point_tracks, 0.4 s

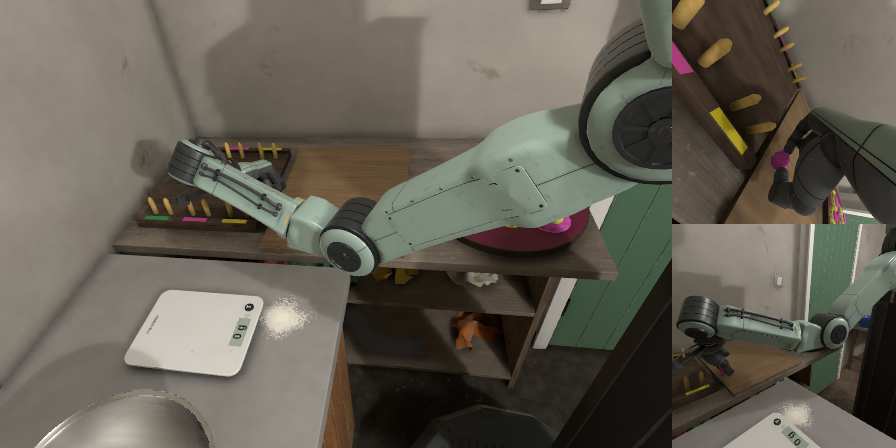R -138 -34 974, 56 66 50, 11 -66 74, 13, tips 23 33 129, 24 77 131, 8 54 76, -14 51 68. Base. Camera 642, -8 -75 -66
0: (241.5, 171.7, 0.914)
1: (274.5, 213.2, 0.962)
2: (277.5, 204.1, 0.986)
3: (0.023, 0.033, 0.129)
4: (0.024, 0.077, 0.131)
5: (0.008, 0.054, 0.076)
6: (-0.014, 0.051, 0.068)
base: (0.000, 0.000, 0.000)

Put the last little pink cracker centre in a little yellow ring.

0: (243.9, 171.4, 0.913)
1: (277.6, 211.0, 0.966)
2: (279.4, 205.6, 0.981)
3: (0.022, 0.035, 0.128)
4: (0.024, 0.072, 0.129)
5: (0.008, 0.053, 0.076)
